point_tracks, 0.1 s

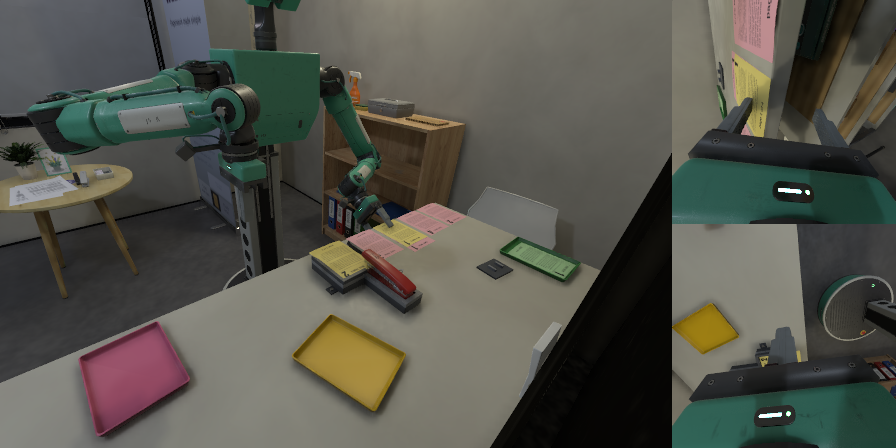R -182 -19 618, -4 87 49, -64 -40 66, 0. L 162 26 1054, 53 80 -29, -38 52 76, 90. Base. Camera 1361, 4 -87 -49
0: (239.5, 156.8, 0.559)
1: (248.5, 215.8, 0.611)
2: (244.1, 212.2, 0.625)
10: (362.4, 203.7, 1.089)
11: (373.8, 238.1, 1.096)
12: (389.4, 222.2, 1.012)
base: (0.000, 0.000, 0.000)

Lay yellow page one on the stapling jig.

0: (239.5, 156.8, 0.559)
1: (248.6, 215.9, 0.611)
2: (244.1, 212.1, 0.625)
10: (358.4, 202.9, 1.104)
11: (369.7, 236.8, 1.111)
12: (384.7, 221.1, 1.027)
